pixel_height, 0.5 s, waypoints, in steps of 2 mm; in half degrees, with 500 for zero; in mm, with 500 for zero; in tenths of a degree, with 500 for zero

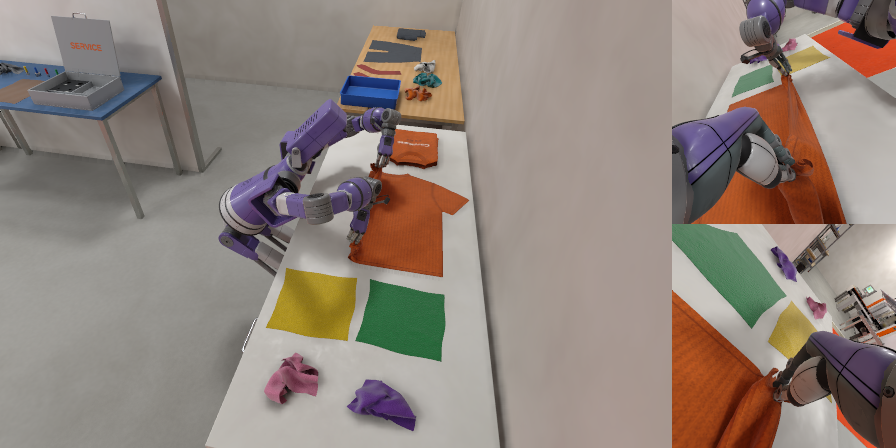R 98 1076 1140, -23 97 5, -19 0 -98, 0, tips 15 40 125, 22 52 126, 2 49 125, -12 47 122. L 215 996 1573, -19 98 3, 1 -3 100, 0, tips 15 -36 125, 21 -50 126, 4 -51 125, -12 -47 122. Base. Camera 1956, 1 66 75, 100 -2 0

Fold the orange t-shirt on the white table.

R360243435504499520500t504540479i496475487m503491494r500501500 L387170465503502515500t505461480i497523489m501510494r500500500 B500500500
